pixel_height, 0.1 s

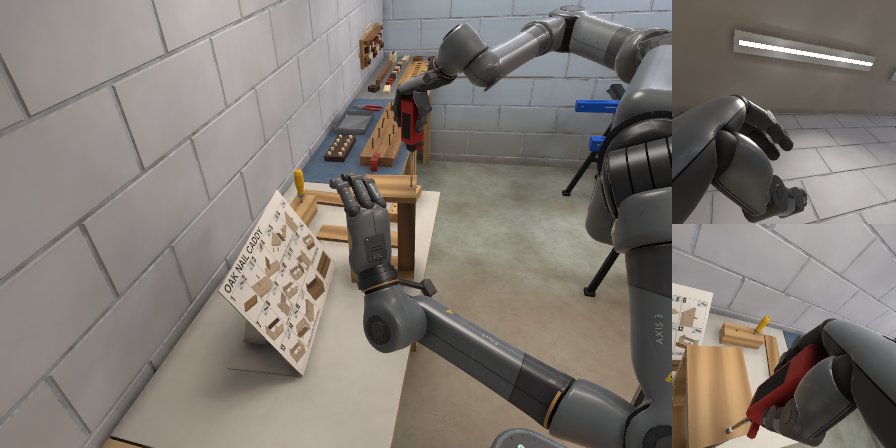R 143 418 1008, -6 100 5, -63 -7 77, 35, tips 17 20 123, 26 71 125, 6 72 124, -14 66 120. L -6 388 642, -39 -9 91, -11 99 5, 41, tips 17 -18 123, 26 -76 125, 6 -76 124, -15 -77 121. Base. Camera 892, -5 57 82, 100 8 0

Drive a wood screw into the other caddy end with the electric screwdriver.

R410126464499501499486t509551475i498471490m500481493r499495499 L350196504500500500501t500500500i500500500m500500500r500500500 B500500500
